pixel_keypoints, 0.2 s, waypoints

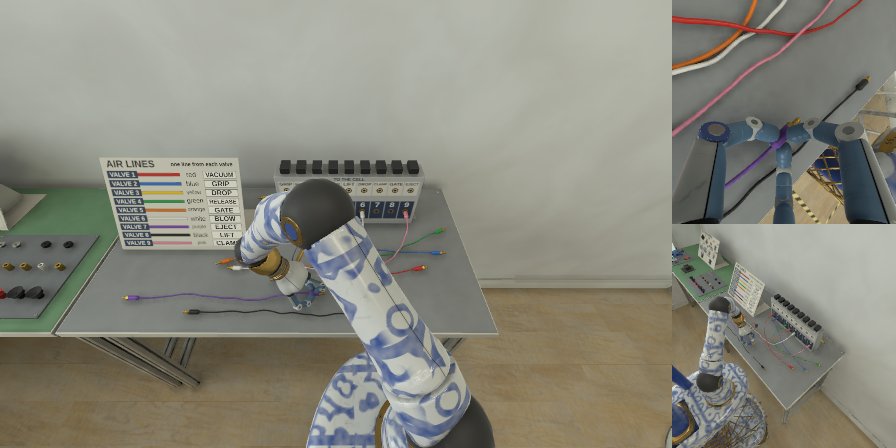R -58 198 784, 54 55 64, 44 46 -77, 12, tips 0 -15 132, 11 6 132, -13 8 132. Base. Head 0 48. Camera 1594, 0 -67 -74

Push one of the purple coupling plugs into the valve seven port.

R463572459488591468491597481t500505497i498499499m506495496 B500500500 E500500
